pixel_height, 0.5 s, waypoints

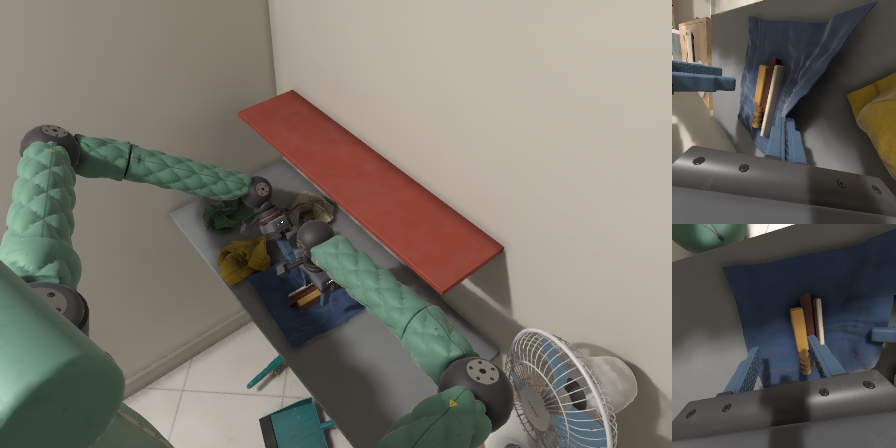R -51 1080 794, -3 100 4, -60 -5 80, 64. L -122 1108 925, 45 70 -56, -43 72 55, 2. Base. Camera 1164, 0 72 69, 100 0 0

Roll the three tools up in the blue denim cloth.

R305282062496503497500 L291258056500500500499 B500500500
